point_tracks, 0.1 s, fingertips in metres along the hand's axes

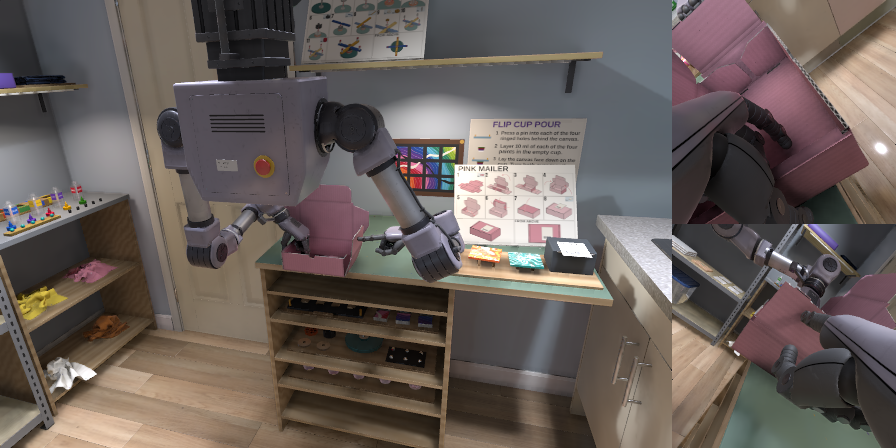R 155 111 1324, -38 81 46, -87 -48 13, 0, tips 33 78 94, 31 146 94, 5 35 74, -11 33 66, -26 33 59. L -136 114 1427, -2 93 37, -96 -13 25, 40, tips 15 -9 124, 24 -83 126, 5 -44 74, -11 -40 66, -27 -37 60. Base. Camera 1448, -4 -93 -36
0: (400.1, 227.5, 1.269)
1: (386.0, 258.9, 1.323)
2: (380.5, 255.8, 1.325)
3 thumb: (0.033, 0.078, 0.094)
4 index: (0.031, 0.146, 0.094)
5 middle: (0.005, 0.035, 0.074)
6 ring: (-0.011, 0.033, 0.066)
7 little: (-0.026, 0.033, 0.059)
10: (295.5, 223.8, 1.382)
11: (287.9, 254.6, 1.435)
12: (303.9, 257.1, 1.419)
13 thumb: (0.015, -0.009, 0.124)
14 index: (0.024, -0.083, 0.126)
15 middle: (0.005, -0.044, 0.074)
16 ring: (-0.011, -0.040, 0.066)
17 little: (-0.027, -0.037, 0.060)
base: (0.000, 0.000, 0.000)

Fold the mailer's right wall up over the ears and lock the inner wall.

0: (398.3, 226.0, 1.268)
1: (388.6, 260.1, 1.319)
2: (373.4, 251.4, 1.326)
3 thumb: (0.016, 0.016, 0.124)
4 index: (0.025, 0.096, 0.125)
5 middle: (0.005, 0.043, 0.074)
6 ring: (-0.012, 0.040, 0.066)
7 little: (-0.027, 0.037, 0.060)
10: (295.8, 225.9, 1.383)
11: (287.2, 256.2, 1.436)
12: (303.9, 259.2, 1.421)
13 thumb: (0.015, -0.010, 0.124)
14 index: (0.024, -0.089, 0.125)
